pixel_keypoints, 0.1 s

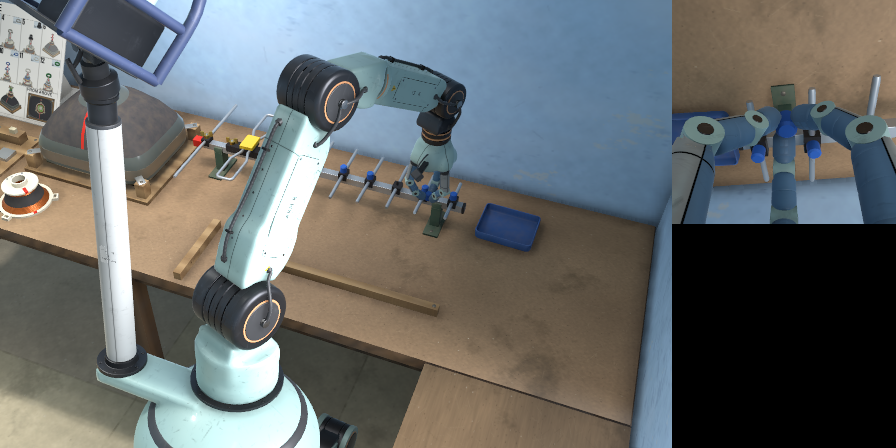R 201 -64 1619, 0 73 68, -53 -58 62, 10, tips 0 -11 146, 13 7 146, -11 7 146. Base. Camera 1915, 0 -74 -68

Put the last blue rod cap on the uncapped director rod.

R579366526578436527572428523t500509495i488493493m512493493 B500500500
